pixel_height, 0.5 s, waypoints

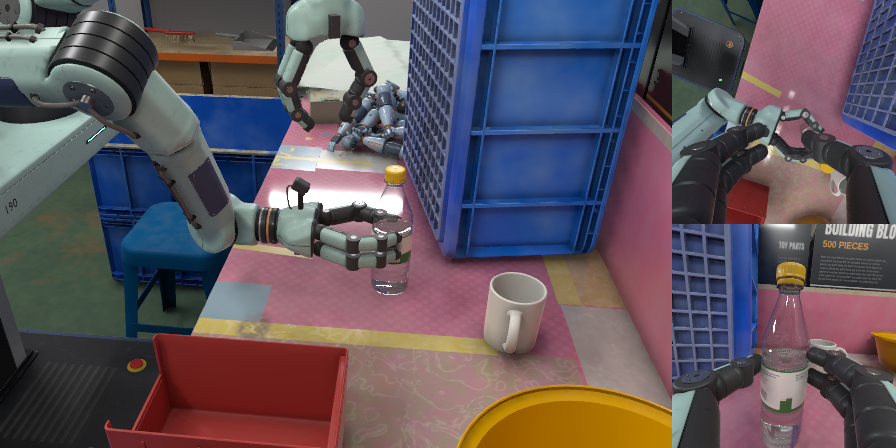R 87 505 851, 99 0 -11, -11 0 -99, 52, tips 0 -36 176, 15 38 178, -15 38 178. L -13 325 909, 0 100 0, 95 0 31, 44, tips 0 34 176, 15 -33 178, -15 -33 178. Camera 613, 0 50 87, 100 -1 0

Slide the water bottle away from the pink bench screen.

R342215115500500500485t500518495i500485497m500485497 L324111289500500500501t500501501i500500501m500500501
